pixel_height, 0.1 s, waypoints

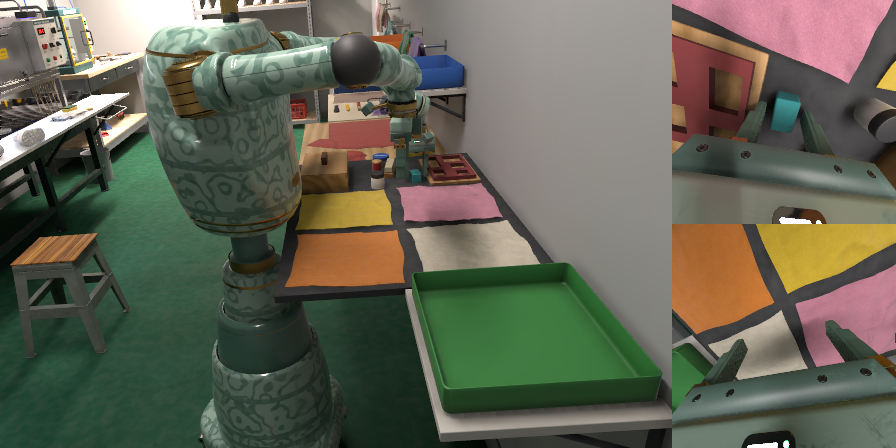R 132 414 1213, 0 100 0, 18 0 98, 110. L 206 558 1551, 0 100 -1, -100 0 -9, 49. Base. Camera 583, -3 42 91, 100 7 0

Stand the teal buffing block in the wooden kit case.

R402164170 L414172024500500500492 B500500500
